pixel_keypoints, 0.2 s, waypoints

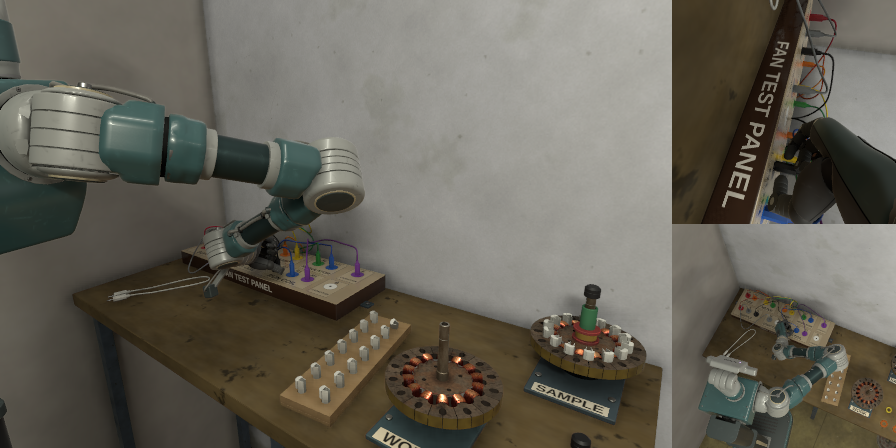R -139 105 1052, 75 38 55, -45 -31 84, 11, tips 17 28 106, 18 66 108, 6 43 74, -10 40 67, -22 40 59. Base. Camera 439, -3 -96 -28

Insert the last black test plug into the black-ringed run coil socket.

R401536498444564501441558495t500500500i500500500m500500500r500500500l501499501 B500500500
